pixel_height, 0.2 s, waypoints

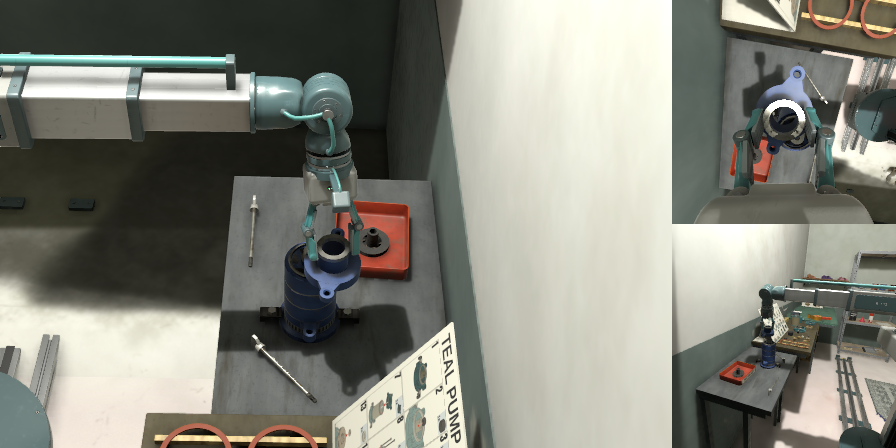R 38 1054 926, 8 94 -33, -98 1 -21, 50. Base. Camera 1252, 3 73 68, 100 -4 0

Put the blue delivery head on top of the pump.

R316227201500488501490 B500500500
